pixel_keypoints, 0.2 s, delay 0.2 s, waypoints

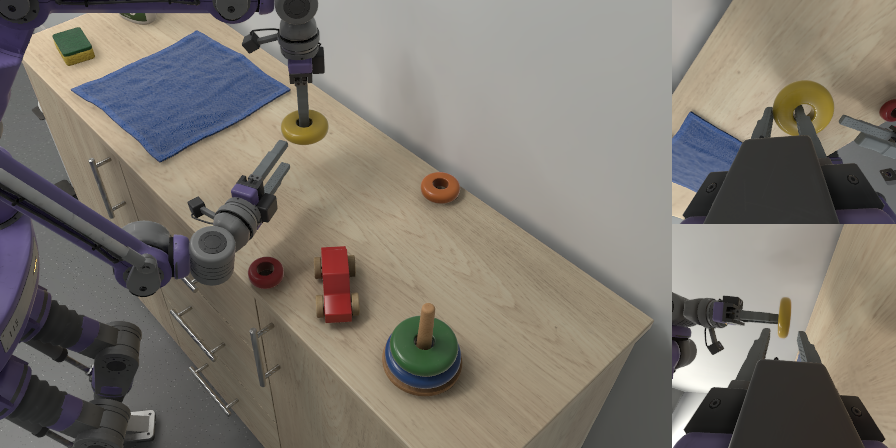R -93 -113 1215, 40 -68 62, 2 68 73, 40. L -58 -199 1287, 2 68 73, 5 73 -68, 31. Camera 930, -2 -68 -73

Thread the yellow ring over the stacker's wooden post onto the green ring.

R424446520 L463253500468349502467326499
